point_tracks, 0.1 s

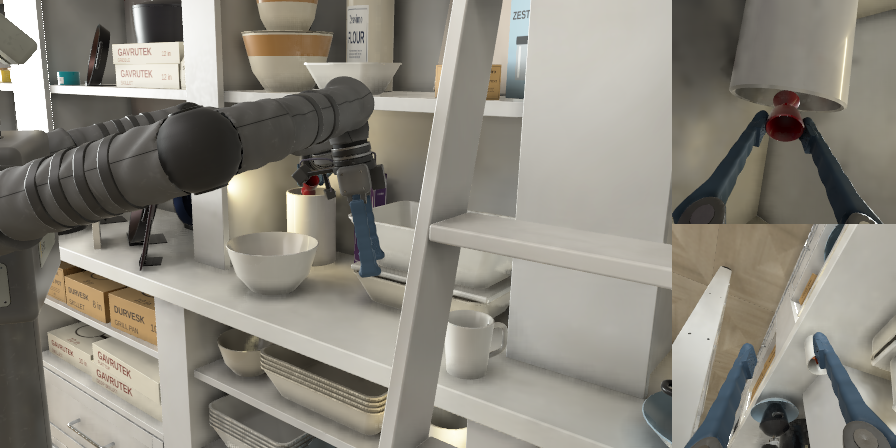R 59 58 1065, 19 96 20, 13 -23 97, 78. L -71 -126 1812, -20 24 95, -97 5 -22, 42. Camera 534, 0 -97 -23
0: (357.5, 187.3, 1.041)
1: (368.0, 266.5, 1.017)
2: (372.7, 250.1, 1.112)
10: (317.3, 164.2, 1.698)
11: (298.8, 178.6, 1.805)
12: (320.6, 177.8, 1.819)

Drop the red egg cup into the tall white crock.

0: (357.5, 187.3, 1.041)
1: (368.0, 266.6, 1.017)
2: (372.8, 250.1, 1.112)
10: (316.2, 168.2, 1.714)
11: (301.8, 187.9, 1.818)
12: (317.7, 187.2, 1.828)
